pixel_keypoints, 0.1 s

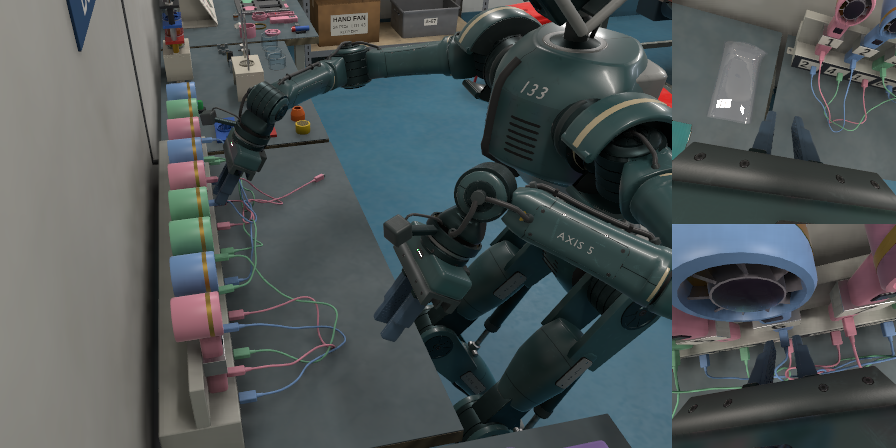R -226 -59 1276, -48 78 39, -24 -55 80, 25. L 66 123 821, -50 77 40, -21 -56 80, 23. Base. Camera 791, -1 -82 -57

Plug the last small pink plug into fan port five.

R419360509397449502390430504 L604538500 B500500500
